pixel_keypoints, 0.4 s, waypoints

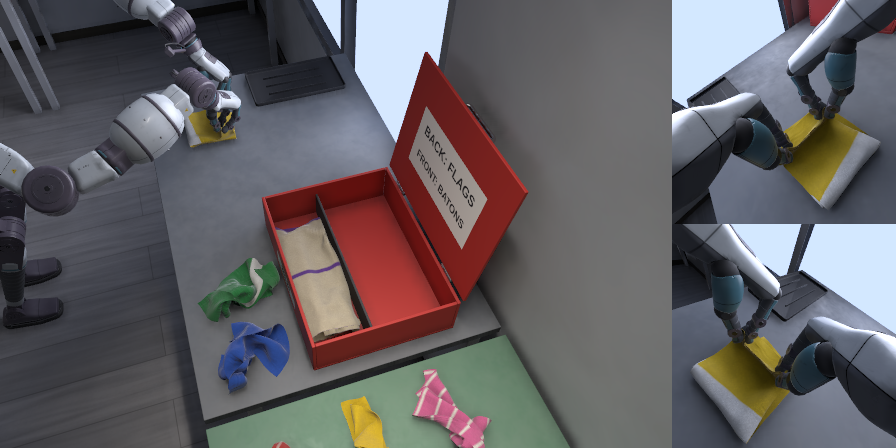R -351 -302 1790, -24 55 80, 74 -43 51, 0, tips 21 45 154, 30 64 155, 6 62 155. L -388 -385 1855, -15 76 63, -99 -13 -7, 0, tips 21 -45 155, 30 -64 155, 6 -62 154. Base. Camera 1254, 0 -63 -78

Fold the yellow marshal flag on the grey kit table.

R390310503383355501389351502t501514496i499491497m501495498 L381267502376319502383320502t501485496i499510497m501503499 B500500500
